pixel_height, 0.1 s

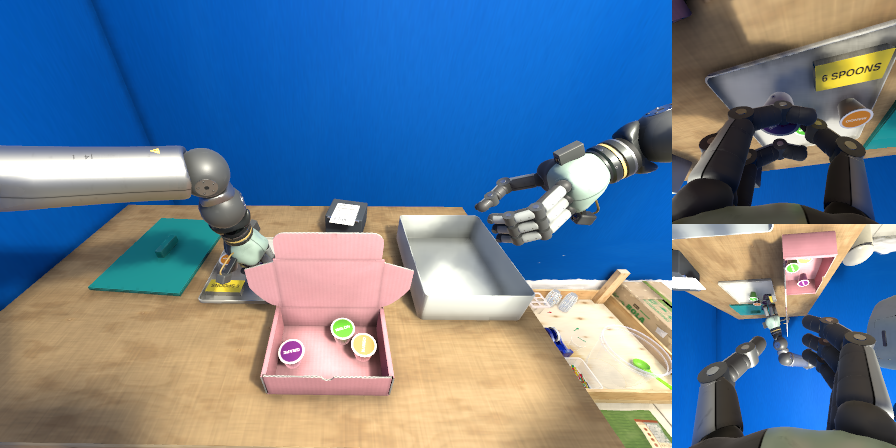R 260 249 369, -82 57 1, 0 1 -100, 42, tips 0 -31 145, 23 29 147, 0 29 147, -23 29 147. L -191 480 474, 4 96 28, -94 -6 34, 40, tips 0 23 144, 23 18 116, 0 -34 147, -23 19 115. Base. Camera 555, 0 59 81, 100 0 0

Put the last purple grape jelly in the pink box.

R494214306500500500501t500500500i500500500m500500500r500500500 L253253127500501500485t500497499i500500500m500505499r500500500 B500500500
